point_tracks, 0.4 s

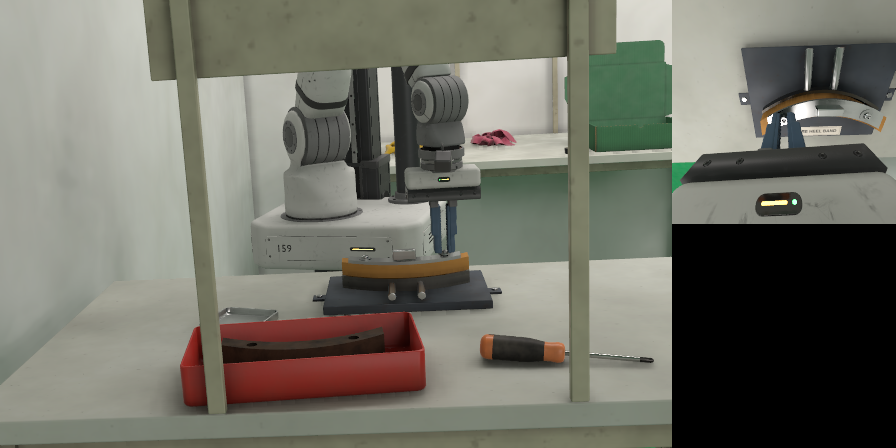R 168 32 1398, 6 98 21, -100 6 1, 9. Camera 1255, -6 -98 -21
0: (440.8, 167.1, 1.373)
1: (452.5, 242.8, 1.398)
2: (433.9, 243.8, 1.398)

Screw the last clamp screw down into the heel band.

0: (441.1, 167.2, 1.373)
1: (448.8, 244.1, 1.392)
2: (437.7, 242.8, 1.404)
